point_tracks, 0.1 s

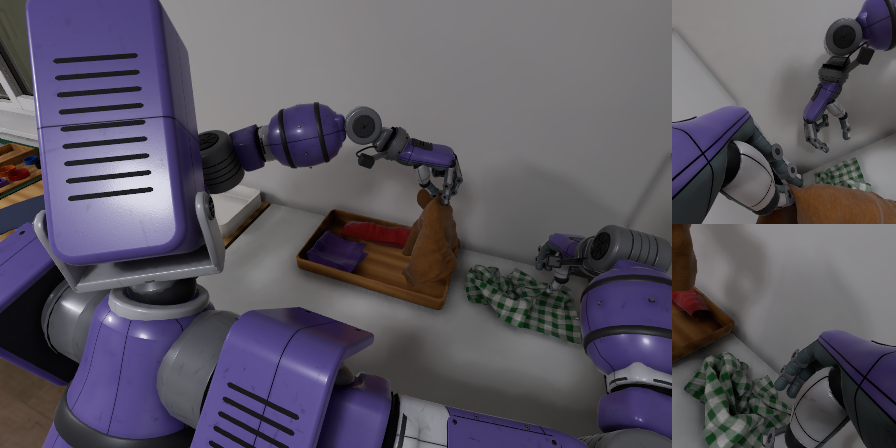R 419 103 692, 6 71 71, 21 -70 68, 40, tips 15 19 124, 24 74 125, 6 75 125, -10 40 66. L 221 -54 706, 41 76 50, -89 23 39, 0, tips 11 -37 125, 25 -45 124, 4 -49 126, -10 -44 55. Base. Camera 1468, -3 -79 -61
0: (572.5, 233.7, 0.607)
1: (550.1, 287.8, 0.672)
2: (543.8, 263.3, 0.713)
3: (0.015, 0.019, 0.124)
4: (0.024, 0.074, 0.125)
5: (0.006, 0.075, 0.125)
6: (-0.010, 0.040, 0.066)
10: (428.0, 144.5, 0.646)
11: (439.6, 197.6, 0.710)
12: (449.7, 195.0, 0.702)
13: (0.011, -0.037, 0.125)
14: (0.025, -0.045, 0.124)
15: (0.004, -0.049, 0.126)
16: (-0.010, -0.044, 0.055)
base: (0.000, 0.000, 0.000)

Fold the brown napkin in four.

0: (561.0, 235.0, 0.612)
1: (540.0, 287.6, 0.679)
2: (530.5, 262.4, 0.720)
6: (-0.010, 0.041, 0.065)
10: (413.1, 143.0, 0.647)
11: (423.7, 197.2, 0.711)
12: (433.7, 195.1, 0.703)
13: (0.018, -0.062, 0.115)
14: (0.020, -0.037, 0.120)
15: (0.005, -0.039, 0.119)
